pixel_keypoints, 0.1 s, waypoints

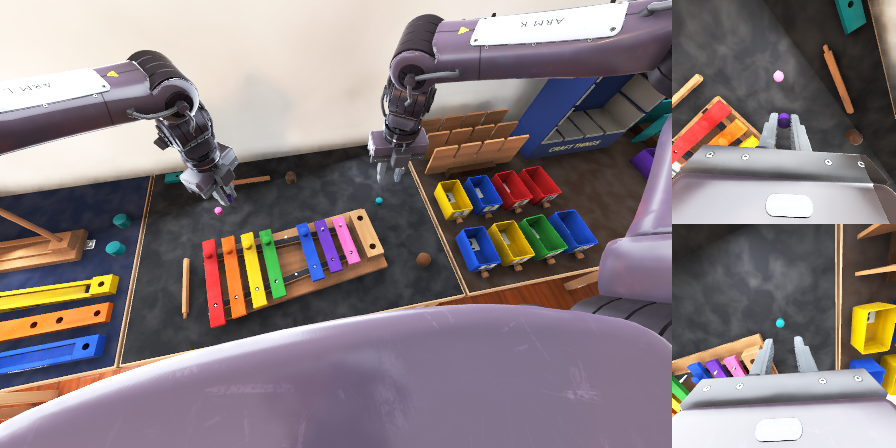R 125 -113 626, 0 49 87, 100 -8 5, 30. L -259 -65 630, 0 49 87, 43 -78 45, 17. Base. Camera 1364, 0 -49 -87

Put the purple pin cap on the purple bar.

R562368499541428499562426499 L398414484417462480412471492 B500500500
